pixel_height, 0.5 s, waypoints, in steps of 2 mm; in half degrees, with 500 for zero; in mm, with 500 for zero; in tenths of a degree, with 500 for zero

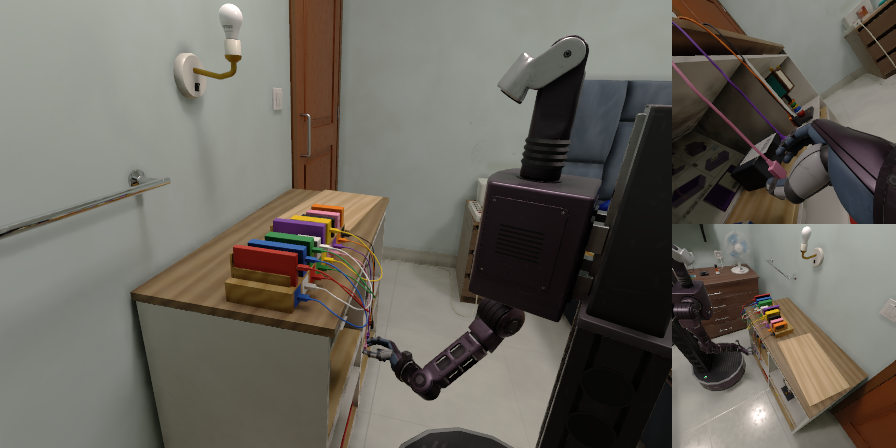R 114 704 858, -94 12 32, 32 0 95, 27, tips 12 19 104, 20 60 105, 6 59 105, -9 33 56, -18 32 50. Base. Camera 1214, 1 34 94, 100 -3 0

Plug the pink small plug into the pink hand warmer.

R366346255500500500486t500507500i500495500m500491500r500500500l500500500 B500500500
